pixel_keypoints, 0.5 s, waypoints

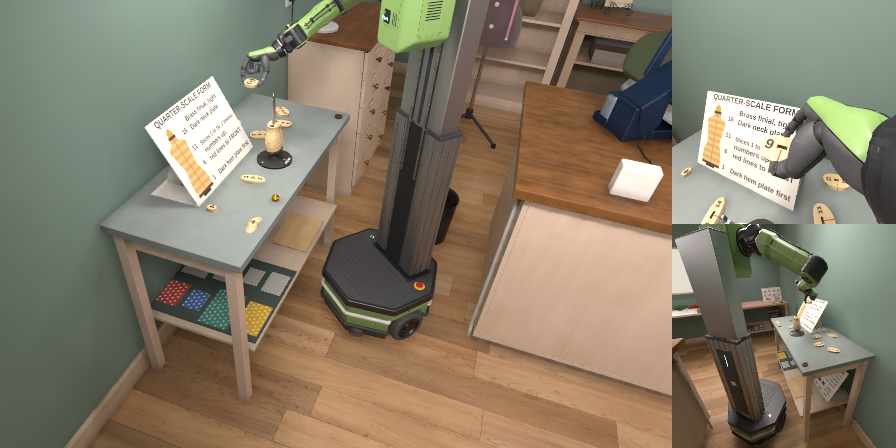R -301 -508 1748, -29 95 8, -96 -29 1, 28, tips 16 16 124, 14 73 125, 6 45 63, -10 43 56. Base. Camera 1811, 6 -77 -64

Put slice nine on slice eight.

R439232465432285467424282469t500512498i502487497m500500500r500500500 B500500500
